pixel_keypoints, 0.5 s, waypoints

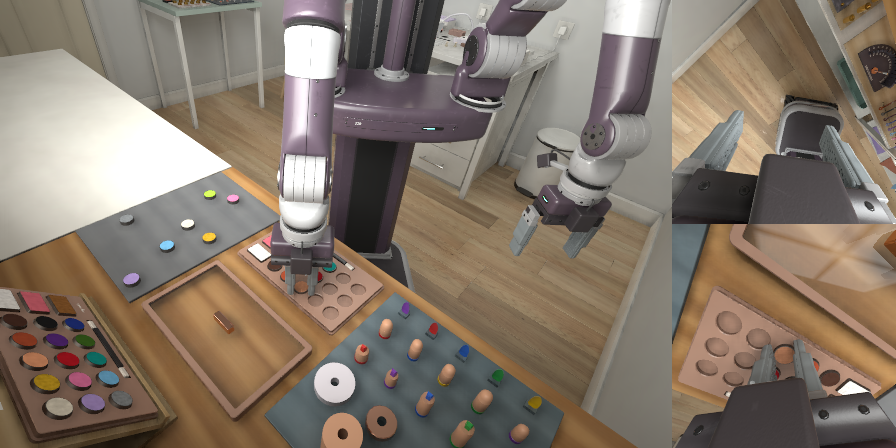R -60 106 642, -8 75 66, -100 -5 -6, 24. L 380 43 672, -8 75 65, -100 -5 -7, 94. Base. Camera 1265, 8 -75 -65

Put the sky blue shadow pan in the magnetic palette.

R468511496482588497448586496 L739455500676532500735535500
